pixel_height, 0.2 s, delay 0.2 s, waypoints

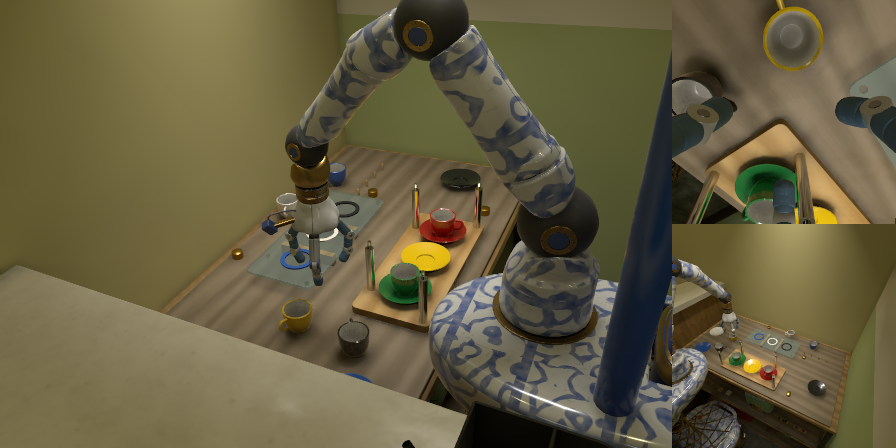R -77 677 941, 1 100 0, 7 0 100, 79, tips 0 -48 146, 41 24 146, -41 24 146. Base. Camera 839, -4 53 85, 100 7 0

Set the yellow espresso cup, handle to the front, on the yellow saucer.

R294291109500493501501t500500500i500500500m500500500 B500500500
